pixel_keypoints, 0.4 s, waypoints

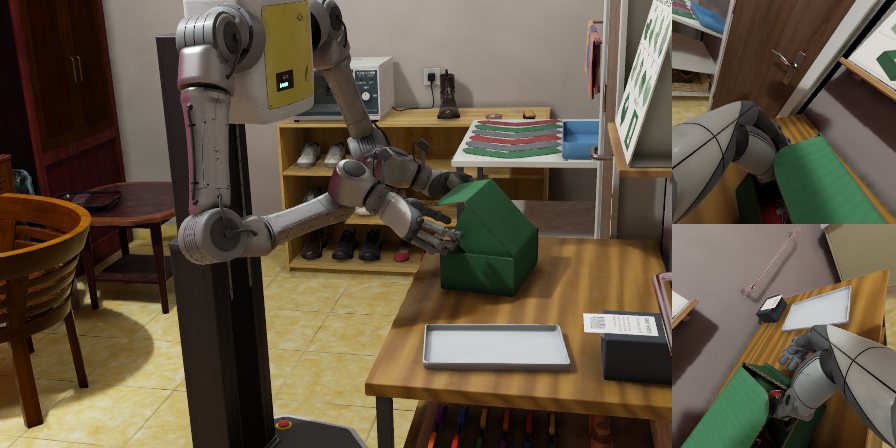R 236 8 1725, 91 25 32, 14 55 -83, 55, tips 13 15 134, 25 86 135, 6 86 136, -12 86 131. L 343 -44 1900, 67 58 -46, -64 15 -75, 0, tips 17 -40 134, 25 -55 135, 6 -56 134, -11 -53 131. Base. Camera 673, -5 -95 -30

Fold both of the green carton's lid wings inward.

R546469460587477473601509475t500500500i500500500m500500500r500500500 L609426500645471500650470500t500487495i498508497m500501499r500501499 B500500500
